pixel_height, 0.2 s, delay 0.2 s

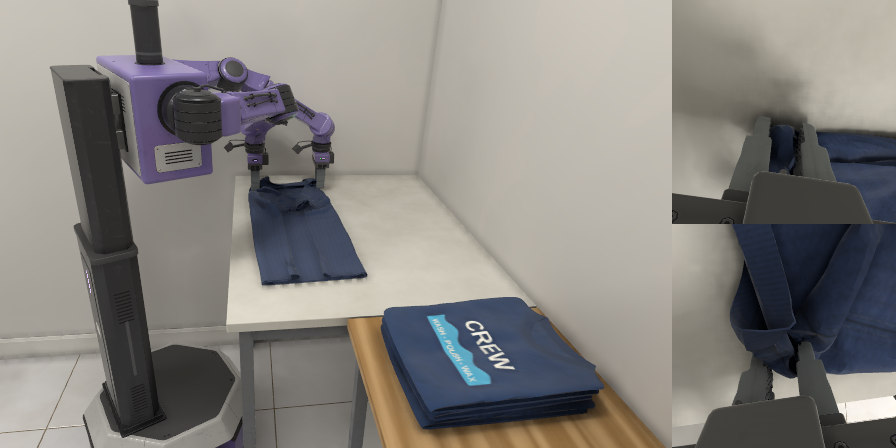R -248 616 1555, 0 100 1, 16 1 -99, 24. L -25 616 1607, 0 100 1, 16 1 -99, 24. Base. Camera 638, 2 44 90, 100 -6 0

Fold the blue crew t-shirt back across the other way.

R254182021513500502501 L319180022512500502501 B500500500
